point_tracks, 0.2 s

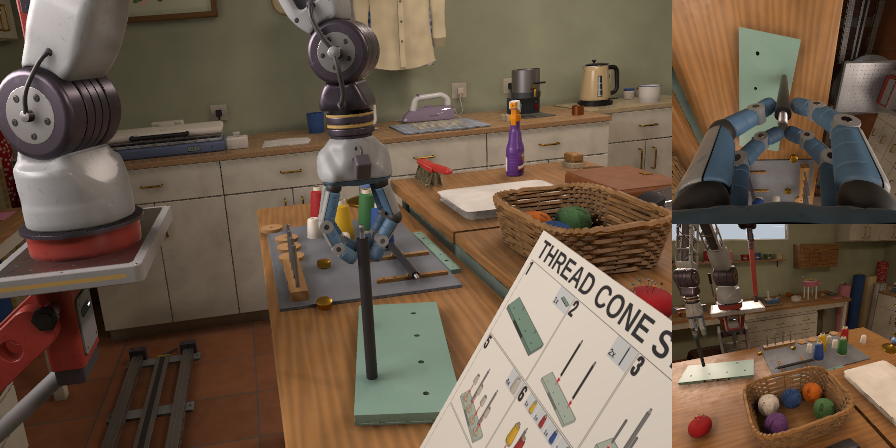R 32 31 826, 9 96 27, -99 12 -12, 15, tips 19 -15 147, 18 15 146, -18 7 144, -18 -8 144. Base. Camera 458, -8 -96 -27
0: (352.1, 157.2, 0.794)
1: (372.0, 245.1, 0.828)
2: (346.4, 248.4, 0.824)
3: (0.019, -0.015, 0.147)
4: (0.018, 0.015, 0.146)
5: (-0.018, 0.007, 0.144)
6: (-0.018, -0.008, 0.144)
base: (0.000, 0.000, 0.000)

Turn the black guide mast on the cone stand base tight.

0: (347.4, 157.9, 0.791)
1: (366.3, 244.2, 0.834)
2: (341.5, 251.2, 0.814)
3: (0.019, -0.018, 0.146)
4: (0.018, 0.018, 0.146)
5: (-0.018, 0.010, 0.144)
6: (-0.018, -0.011, 0.144)
